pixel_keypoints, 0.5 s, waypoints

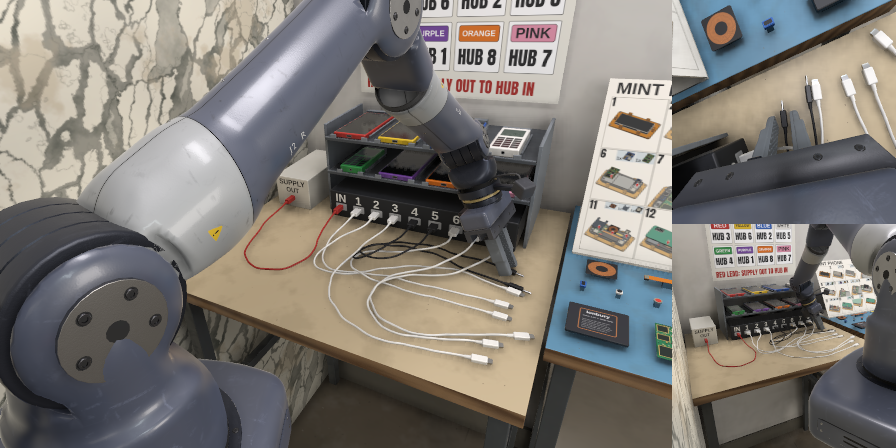R 294 70 768, 40 89 21, -59 43 -69, 20. Base. Camera 471, -7 -87 -49

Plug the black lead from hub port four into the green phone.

R645464499670554491666562507
